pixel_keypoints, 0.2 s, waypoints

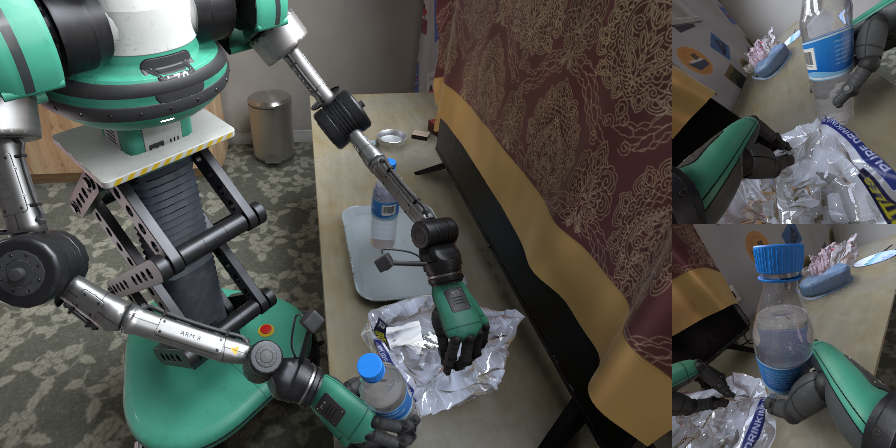R 96 280 682, 78 18 60, 43 54 -72, 50, tips 21 15 124, 23 78 125, 5 81 126, -12 79 122, -27 77 109. L 193 236 760, 4 88 47, -29 -44 85, 0, tips 19 -45 124, 23 -57 128, 5 -50 126, -12 -47 122, -28 -49 109. Camera 695, 0 -80 -60

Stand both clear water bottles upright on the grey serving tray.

R503777494551757490570802505t488542486i498480496m500488497r500496500l500500500 L621618508612694508618706508t502462477i495532485m500513492r500500500l500500500
